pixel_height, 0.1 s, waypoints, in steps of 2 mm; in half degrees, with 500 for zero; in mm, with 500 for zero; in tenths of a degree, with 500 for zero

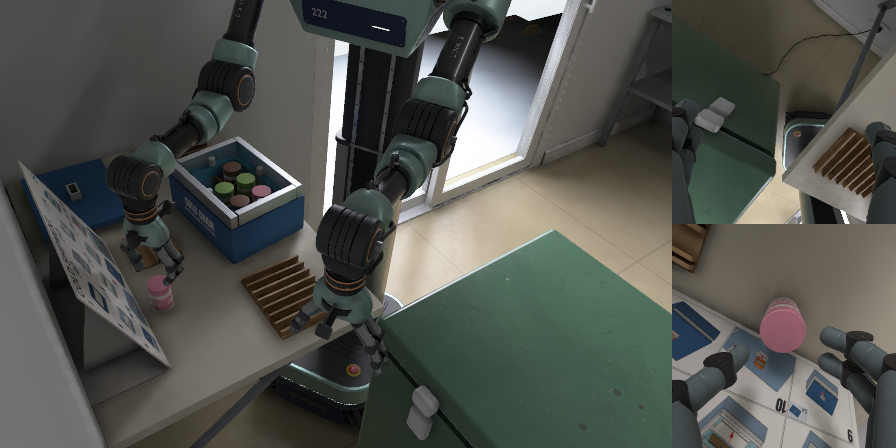R -314 838 782, 0 100 0, 93 0 -37, 55, tips 0 -36 145, 12 36 146, -12 35 146. L 52 721 531, 0 100 0, -90 0 43, 126, tips 0 75 145, 12 -74 147, -12 -74 147. Base. Camera 1806, 4 66 75, 100 -7 0

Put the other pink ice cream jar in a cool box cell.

R156272479500499500499t500500500i500500500m500500500 L338343543500500500500 B500500500
